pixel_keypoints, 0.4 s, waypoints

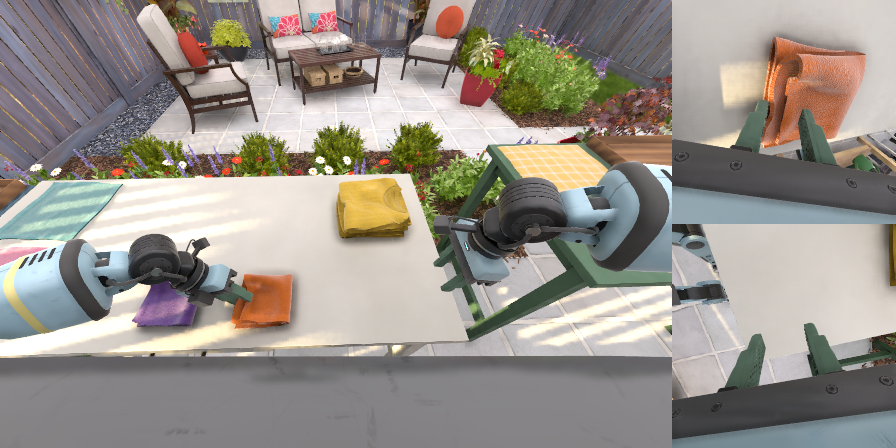R 228 106 481, -21 60 77, -1 -79 62, 45. L -231 178 551, 43 56 71, 90 -26 -34, 35. Base. Head 0 52. Camera 1361, 0 -62 -78

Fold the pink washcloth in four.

L353576490408603487386610496 E501500
